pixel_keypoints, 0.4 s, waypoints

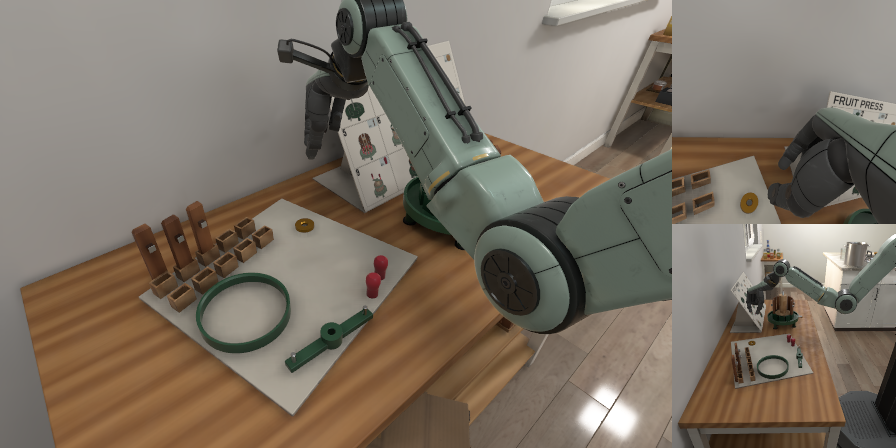R -45 -147 689, -24 78 58, -12 -62 78, 11, tips 20 35 149, 21 78 150, 8 52 89, -14 48 80. Base. Camera 518, -1 -79 -61

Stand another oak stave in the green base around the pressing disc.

R445306518425410474418397477t500500501i500500500m500501500r500500501 B500500500
